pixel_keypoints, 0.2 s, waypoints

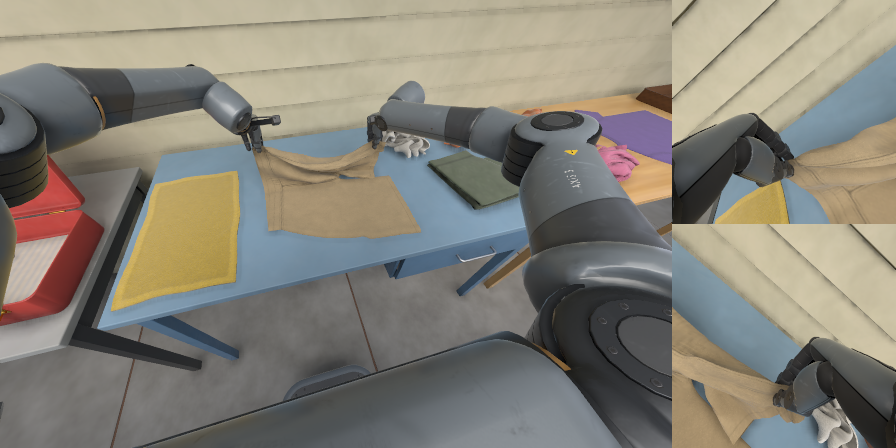R 131 -288 794, -2 57 82, -31 -79 54, 0, tips 15 35 124, 24 49 124, 6 52 126, -13 47 121. L -239 -238 689, -4 48 87, 25 85 -46, 0, tips 17 -41 124, 24 -57 126, 6 -58 126, -13 -49 121. Base. Head -14 52. Camera 1391, 0 -62 -78

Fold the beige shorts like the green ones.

R546312459540368467538362467t505533485i499482491m500489494r500500500 L410329499422385502422381496t504470485i498521491m500512495r500500500 B500500500
